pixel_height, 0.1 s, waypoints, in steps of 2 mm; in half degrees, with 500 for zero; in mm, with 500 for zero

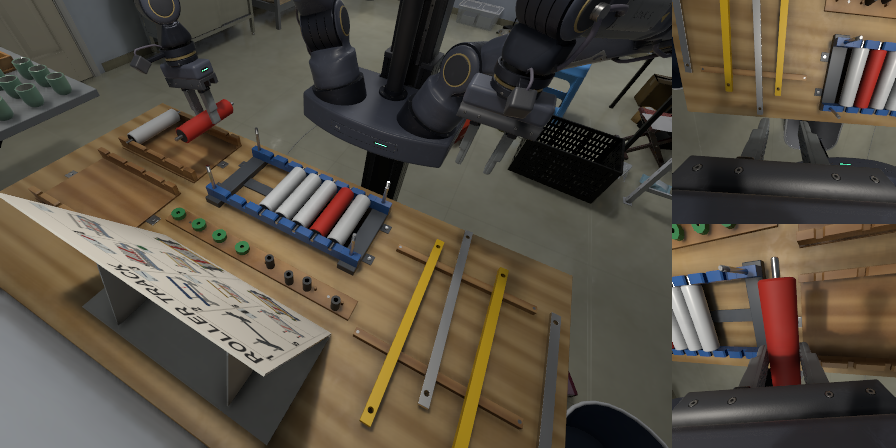R -273 426 656, 20 97 -12, -85 24 47, 37. L 251 312 401, 0 100 0, -88 0 48, 36. Camera 1372, 5 77 63, 100 -7 0

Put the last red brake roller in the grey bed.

R233123478491499481490 L475159530500500500500
